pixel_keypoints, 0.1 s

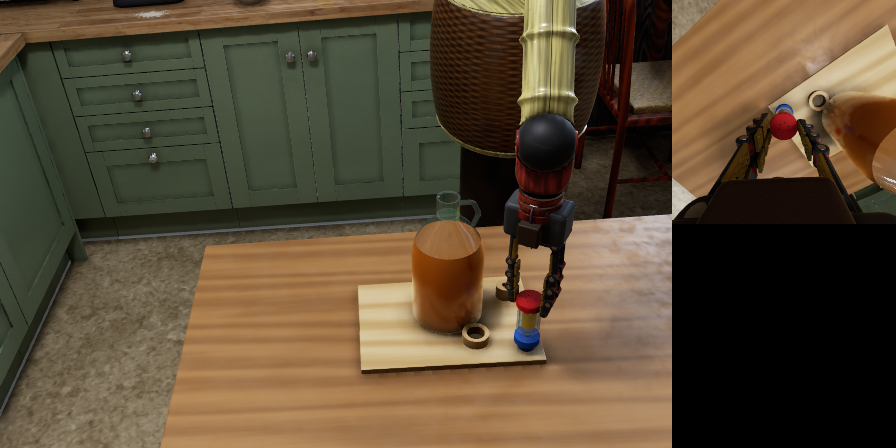R 313 113 1175, 8 81 58, -85 -25 47, 43. Camera 929, -8 -81 -58

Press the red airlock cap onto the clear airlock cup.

R698506497709604499677590495
